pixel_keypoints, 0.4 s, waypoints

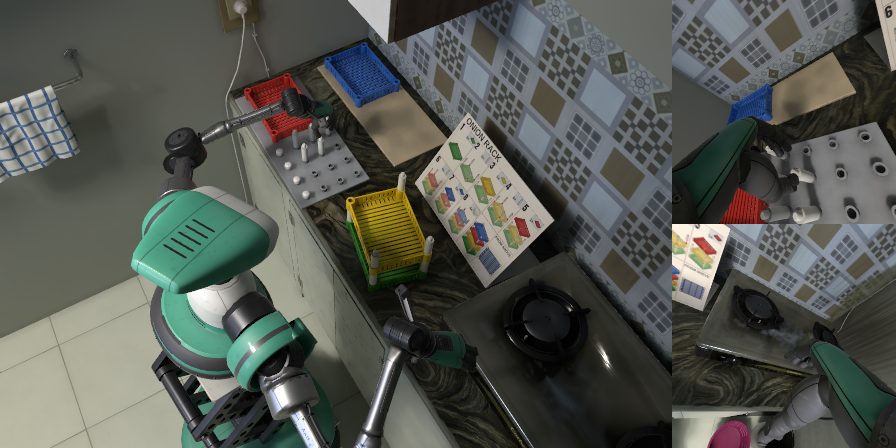R 235 294 1349, 1 54 84, 99 -10 5, 96, tips 15 -12 123, 21 106 124, 4 106 125, -13 107 122, -28 104 102. L -38 -294 1909, 2 54 84, -68 62 -39, 32, tips 15 -24 124, 24 -70 126, 7 -70 125, -10 -41 66, -22 -39 60. Base. Camera 2438, -1 -54 -84

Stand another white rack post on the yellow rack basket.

R612665500 L482321513479366513488354511t500499500i500500500m500500500r500500500l500500500 B500500500
